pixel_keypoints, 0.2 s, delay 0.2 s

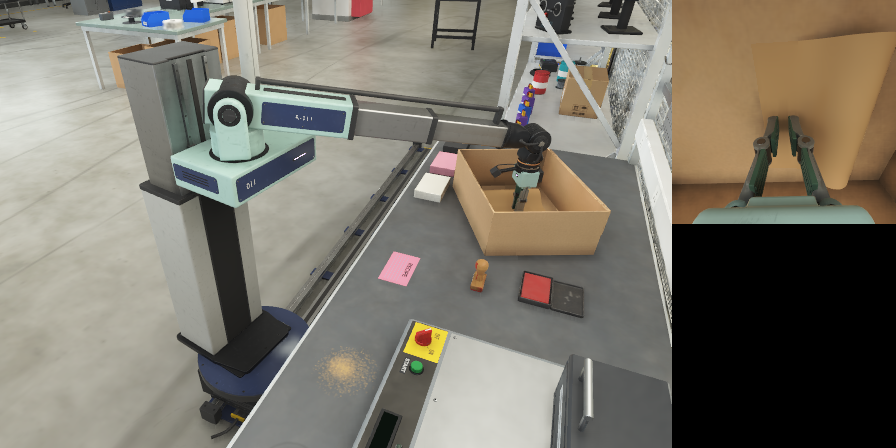R 571 -55 1424, 1 84 54, 0 -54 84, 13. Base. Camera 1558, -1 -84 -55

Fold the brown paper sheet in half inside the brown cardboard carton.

R690424491681478498677464504 B500500500
